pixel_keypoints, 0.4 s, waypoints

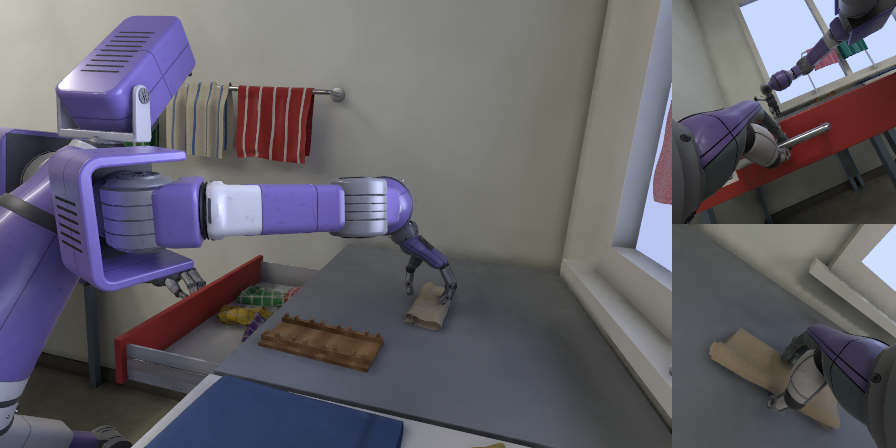R 209 157 988, -5 97 24, 94 13 -32, 60, tips 15 9 124, 21 84 125, 4 85 125, -12 84 122. L -373 203 1134, 60 74 -31, -66 67 33, 0, tips 14 -45 122, 21 -55 125, 4 -51 123, -12 -48 120. Base. Camera 1157, 6 -98 -21

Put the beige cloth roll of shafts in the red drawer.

R590527504568597503600605505t500500500i500499500m500501501r500500500 L336560500356616500360609500t501484493i500508497m501502500r500500500 B500500500
